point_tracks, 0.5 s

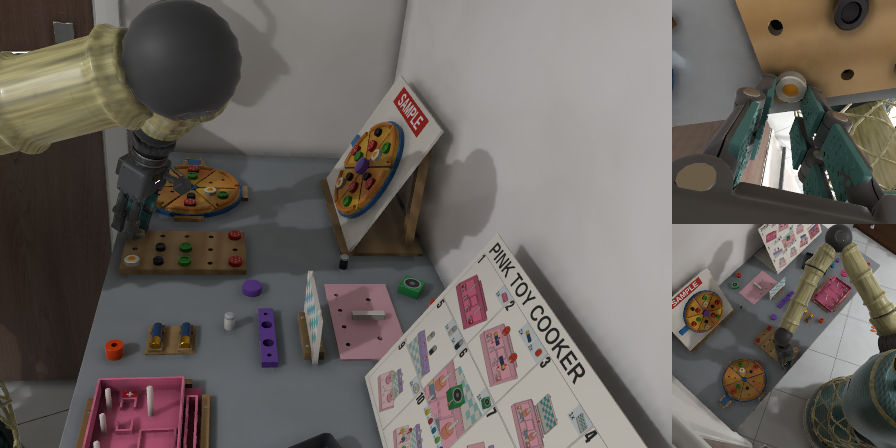R -390 -4 1208, -38 74 56, -37 43 -82, 25. Camera 683, 11 -86 -50
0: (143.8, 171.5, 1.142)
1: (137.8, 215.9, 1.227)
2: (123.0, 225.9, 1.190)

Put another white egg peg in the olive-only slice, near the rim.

0: (145.5, 152.5, 1.145)
1: (138.5, 198.7, 1.228)
2: (125.7, 206.9, 1.196)
